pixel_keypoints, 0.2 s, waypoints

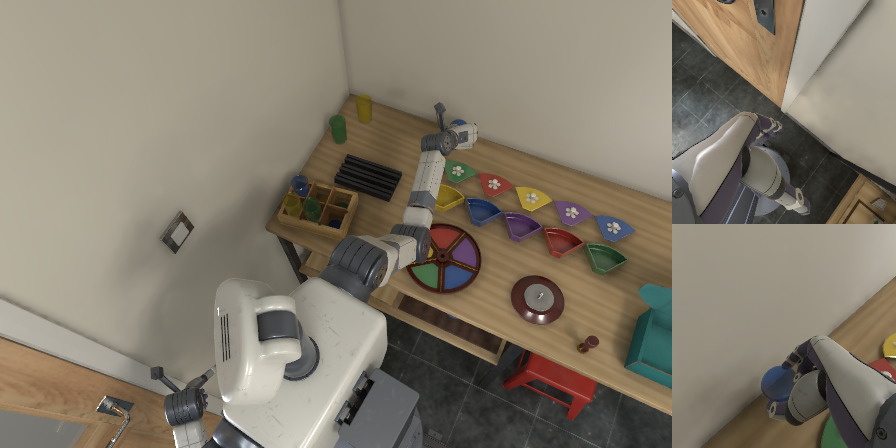R 399 -312 1616, 3 -31 95, 99 -10 -7, 32, tips 15 14 124, 15 78 126, 7 43 70, -10 40 62, -21 39 56. L -342 412 1336, 35 -29 89, 59 -67 -45, 96, tips 15 12 123, 21 -106 124, 4 -106 125, -13 -107 122, -28 -104 102. Base. Camera 1430, -10 -45 -89

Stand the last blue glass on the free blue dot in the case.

R629359495616353495627352495t501515498i501484498m500500495r500501495l500501496 L344768500382710500362745500 B500500500
